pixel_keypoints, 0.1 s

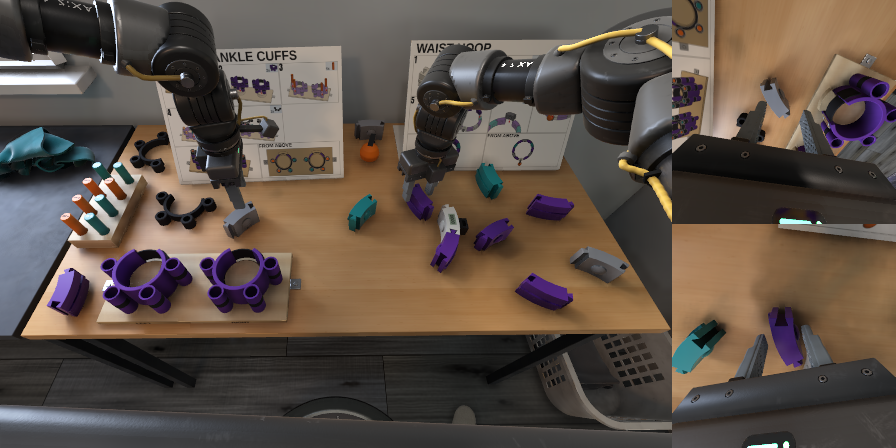R 190 -74 745, 0 58 81, 95 -26 19, 48. L -193 -63 640, 0 58 81, 14 80 -58, 47. Head 2 54. Camera 611, 0 -59 -81

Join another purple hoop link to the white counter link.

R593392500575454505585449495 L386381500
